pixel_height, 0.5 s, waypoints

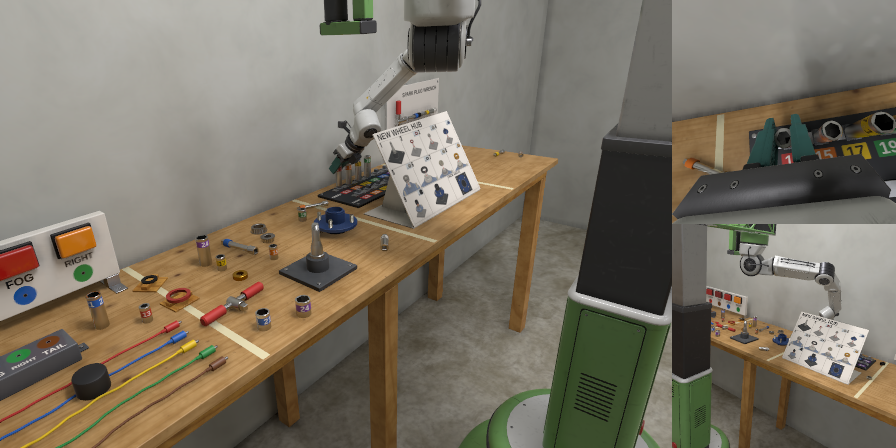R -22 476 1599, -50 75 44, 66 0 75, 21. Base. Camera 567, -2 40 92, 100 5 0

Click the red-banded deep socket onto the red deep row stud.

R335172072500500500479 B500500500
